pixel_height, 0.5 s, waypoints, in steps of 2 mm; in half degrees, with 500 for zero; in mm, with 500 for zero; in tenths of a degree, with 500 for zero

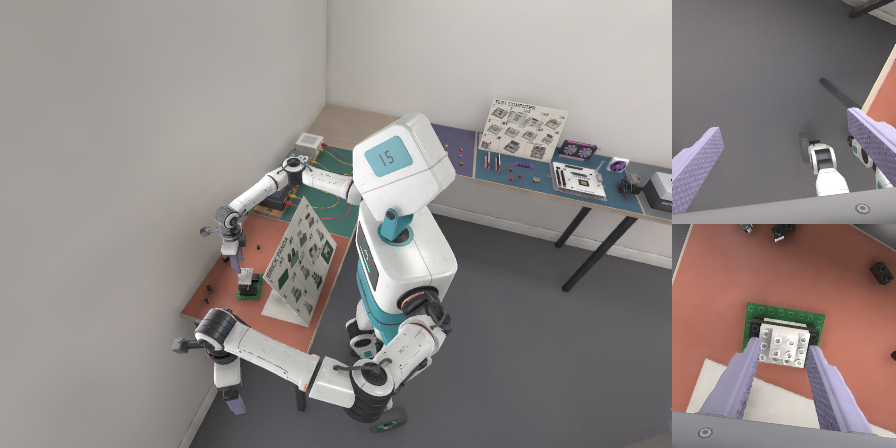R -327 1077 796, -1 100 0, -2 0 100, 47. L -202 881 309, 0 100 0, -21 0 98, 128. Base. Camera 2029, 3 73 69, 100 -4 0

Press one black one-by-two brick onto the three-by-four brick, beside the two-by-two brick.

R222270462493472515506 L238378574 B500500500
